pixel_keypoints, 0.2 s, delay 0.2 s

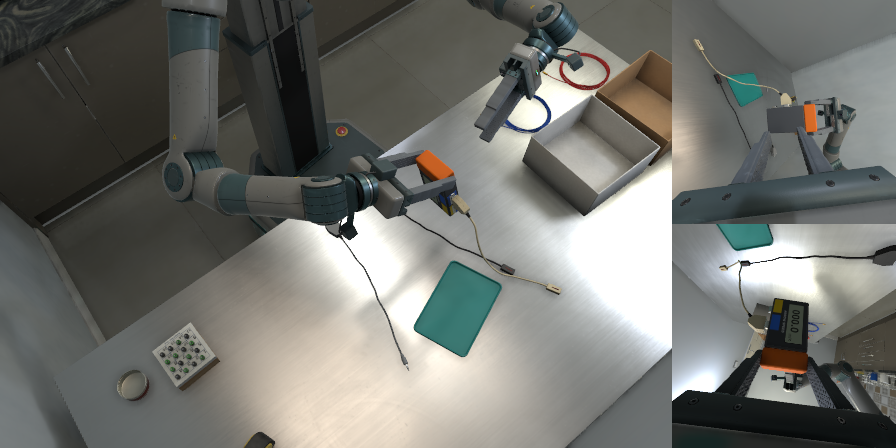R 188 -104 1099, 80 -25 55, -57 -62 54, 77. L 305 -194 1166, -56 83 -1, -40 -28 -87, 48. Camera 1186, -6 -47 -88

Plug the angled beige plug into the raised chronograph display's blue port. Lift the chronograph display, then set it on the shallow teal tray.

R571430474623451499590418496 L684250528649308528654330527
